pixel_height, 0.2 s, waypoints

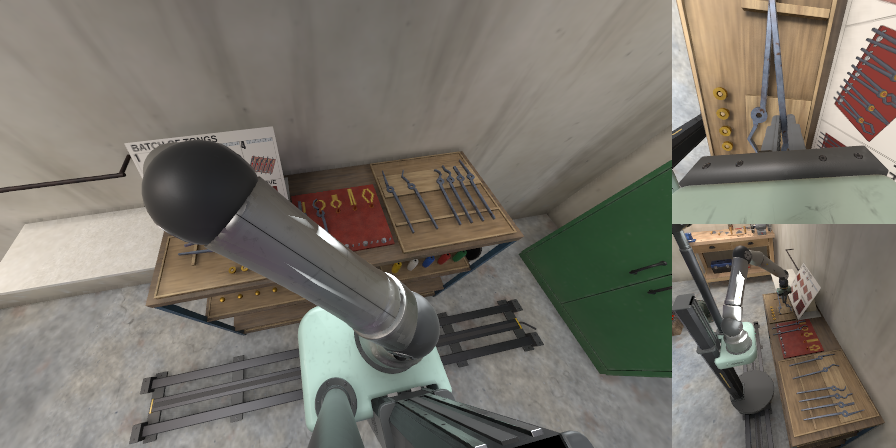R -324 608 360, 0 100 0, -36 0 93, 9. Base. Camera 684, 0 85 53, 100 0 0

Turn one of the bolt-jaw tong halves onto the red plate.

R242228079499482500491
